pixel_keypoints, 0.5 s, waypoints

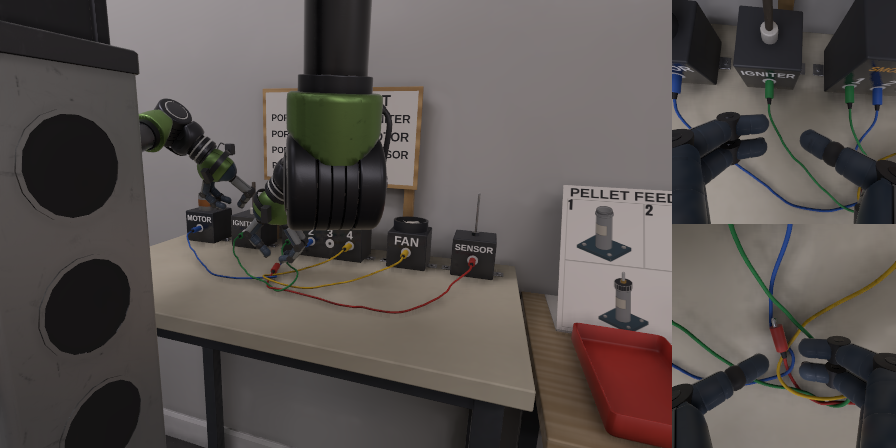R -127 73 881, -3 91 41, 95 16 -27, 24, tips 0 -21 129, 12 20 131, -12 20 131. L -241 -41 986, 19 73 65, 93 9 -37, 26, tips 0 22 130, 12 -21 131, -12 -21 130. Base. Camera 312, 2 -97 -22

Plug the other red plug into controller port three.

R433470518427550502444553505t500500501i500500501m500501500 L379411500t500500500i500500500m500501500 B500500500
